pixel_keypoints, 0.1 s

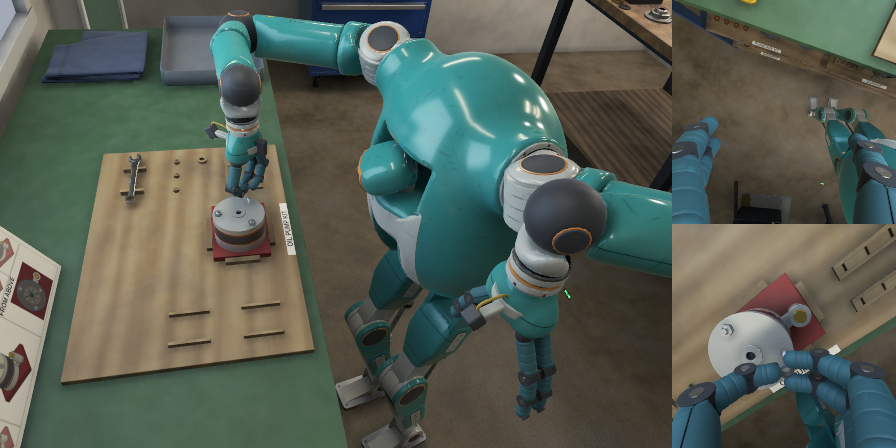R -181 -70 1066, -7 72 69, 39 -62 68, 1, tips 0 -11 129, 12 8 130, -12 7 130. L 196 162 656, -8 72 69, -43 -65 63, 126, tips 0 75 145, 12 -74 147, -12 -74 147. Base. Camera 822, 7 -72 -69

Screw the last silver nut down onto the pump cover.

R410387510410461511414455508t500503498i500496499m500497499 L686601500 B500500500
